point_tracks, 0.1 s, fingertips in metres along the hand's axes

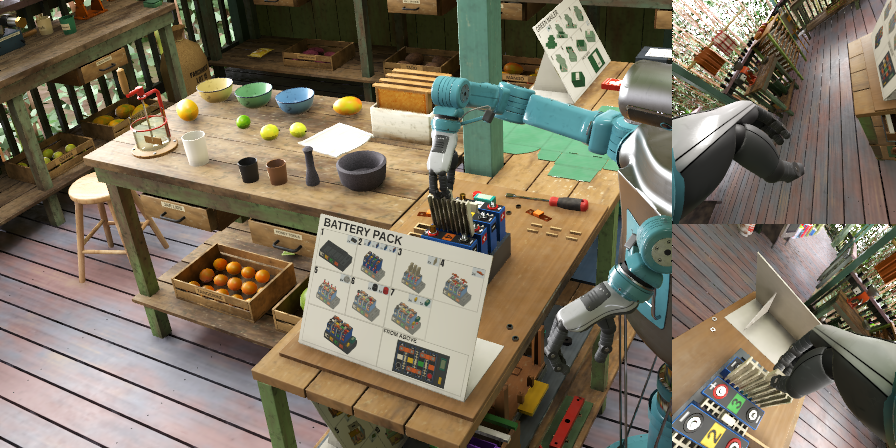R 251 -74 1807, 20 75 63, -50 63 -59, 4, tips 15 35 124, 20 55 125, 4 55 125. L 372 203 1214, 12 85 51, 99 -17 4, 43, tips 15 -18 125, 21 -76 126, 5 -76 126. Base. Camera 2036, -12 -85 -51
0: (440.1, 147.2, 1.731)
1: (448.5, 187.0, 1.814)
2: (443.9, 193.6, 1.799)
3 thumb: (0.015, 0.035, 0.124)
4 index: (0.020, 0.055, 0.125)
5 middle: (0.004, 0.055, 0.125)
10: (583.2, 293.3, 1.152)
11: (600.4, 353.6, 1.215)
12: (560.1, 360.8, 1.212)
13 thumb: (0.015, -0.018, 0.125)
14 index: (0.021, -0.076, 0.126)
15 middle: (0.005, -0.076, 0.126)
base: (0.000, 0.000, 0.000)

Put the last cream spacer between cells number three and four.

0: (441.1, 146.6, 1.736)
1: (448.5, 188.2, 1.815)
2: (444.8, 193.3, 1.803)
3 thumb: (0.016, 0.055, 0.117)
4 index: (0.020, 0.042, 0.119)
5 middle: (0.004, 0.048, 0.122)
10: (583.1, 293.4, 1.153)
11: (600.3, 353.7, 1.215)
12: (560.0, 360.9, 1.212)
